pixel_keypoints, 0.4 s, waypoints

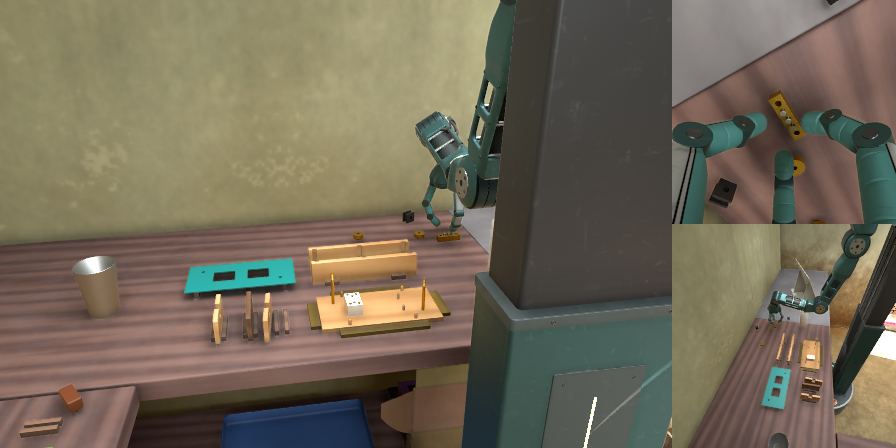R 269 -6 1240, 3 92 39, -76 27 -59, 36, tips 0 -26 152, 23 13 152, -23 13 152. Base. Camera 534, -3 -92 -39

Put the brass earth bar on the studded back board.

R614435506619500507602511504t500501500i499500500m501500500 B500500500
